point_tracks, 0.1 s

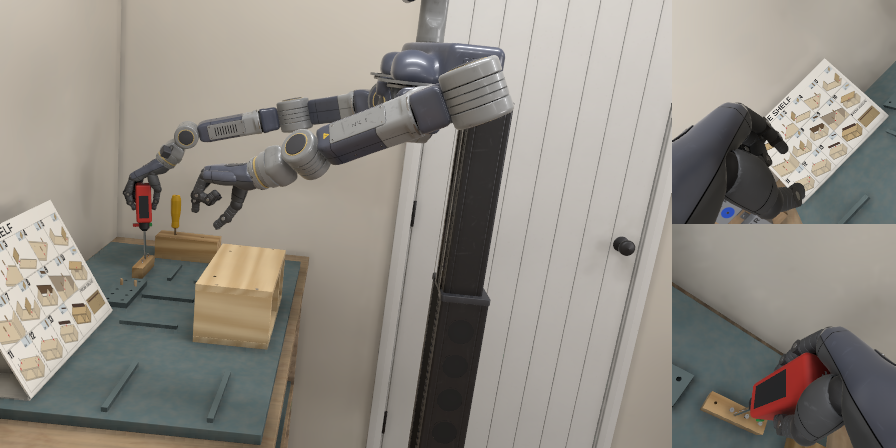R -539 -51 1805, -9 97 23, -100 -10 2, 36, tips 3 20 123, 22 68 125, 6 74 126, -12 66 122, -28 66 110. L -237 -18 1196, -49 80 34, 80 57 -18, 22, tips 15 -21 124, 15 -73 125, 7 -43 74, -10 -40 66, -21 -39 59. Base. Camera 678, 10 -96 -25
0: (142.7, 162.0, 1.778)
1: (151.6, 205.6, 1.804)
2: (131.8, 203.6, 1.806)
3: (0.003, 0.020, 0.123)
4: (0.022, 0.068, 0.125)
5: (0.006, 0.074, 0.126)
6: (-0.012, 0.066, 0.122)
7: (-0.028, 0.066, 0.110)
10: (235.1, 159.0, 1.155)
11: (215.4, 219.7, 1.192)
12: (198.0, 206.8, 1.200)
13: (0.015, -0.021, 0.124)
14: (0.015, -0.073, 0.125)
15: (0.007, -0.043, 0.074)
16: (-0.010, -0.040, 0.066)
17: (-0.021, -0.039, 0.059)
base: (0.000, 0.000, 0.000)

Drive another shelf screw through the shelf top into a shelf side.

0: (142.8, 161.3, 1.777)
1: (149.1, 204.7, 1.803)
2: (134.5, 203.3, 1.804)
3: (0.007, 0.039, 0.120)
4: (0.021, 0.057, 0.122)
5: (0.005, 0.066, 0.124)
6: (-0.012, 0.065, 0.122)
10: (235.4, 159.0, 1.155)
11: (215.7, 219.8, 1.192)
12: (198.1, 206.8, 1.199)
13: (0.015, -0.020, 0.124)
17: (-0.021, -0.039, 0.060)
